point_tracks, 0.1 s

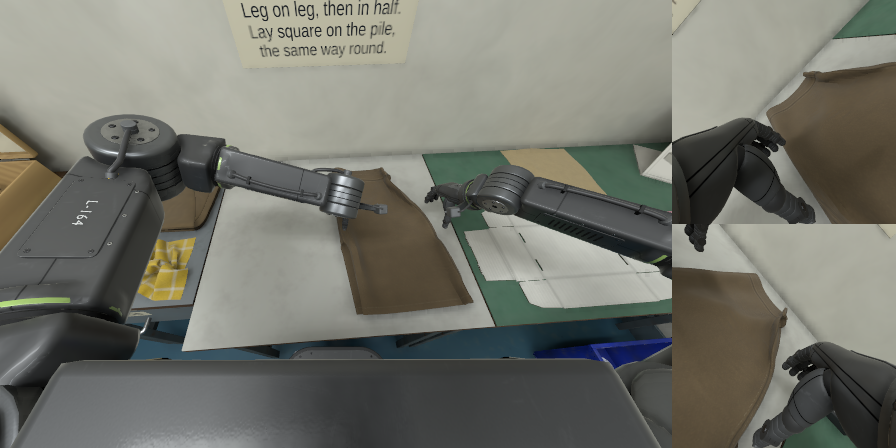R 269 -33 597, 2 57 82, -25 -79 56, 75, tips 13 -5 105, 18 83 105, 3 83 105, -10 83 102, -23 82 89. L 21 -31 588, 0 55 83, 1 83 -55, 75, tips 13 5 104, 18 -83 106, 3 -83 105, -11 -83 102, -23 -82 89. Base. Head 0 56. Camera 1335, 0 -56 -83
0: (454.5, 177.2, 0.499)
1: (445.2, 224.6, 0.571)
2: (427.3, 197.5, 0.624)
3: (0.013, -0.005, 0.105)
4: (0.018, 0.083, 0.105)
5: (0.003, 0.083, 0.105)
6: (-0.010, 0.083, 0.102)
7: (-0.023, 0.082, 0.089)
10: (345.0, 178.3, 0.488)
11: (343.7, 226.5, 0.561)
12: (342.7, 197.3, 0.614)
13: (0.013, 0.005, 0.104)
14: (0.018, -0.083, 0.106)
15: (0.003, -0.083, 0.105)
16: (-0.011, -0.083, 0.102)
17: (-0.023, -0.082, 0.089)
base: (0.000, 0.000, 0.000)
head: (-0.003, 0.978)

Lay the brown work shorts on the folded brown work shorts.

0: (449.8, 180.0, 0.494)
1: (436.8, 227.5, 0.567)
2: (425.1, 198.9, 0.620)
7: (-0.024, 0.083, 0.088)
10: (349.1, 183.5, 0.487)
11: (348.0, 231.1, 0.560)
12: (345.3, 201.5, 0.613)
13: (0.013, 0.004, 0.104)
14: (0.018, -0.083, 0.105)
16: (-0.010, -0.083, 0.102)
17: (-0.023, -0.084, 0.088)
head: (-0.005, 0.978)
